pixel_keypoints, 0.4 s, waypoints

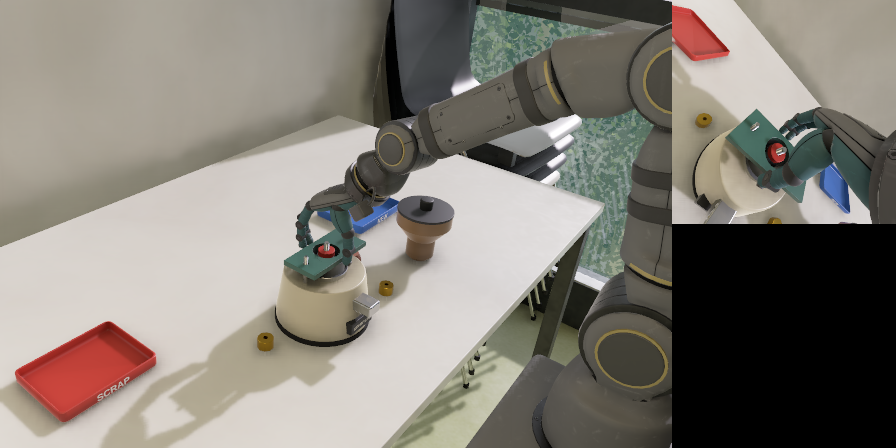R -15 35 884, -6 86 50, -79 -35 51, 61, tips 12 2 105, 20 76 105, 6 75 106. Base. Camera 1334, 6 -86 -50

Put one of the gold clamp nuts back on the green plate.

R494413495513544494466511497t501497500i500503500m500504500 B500500500
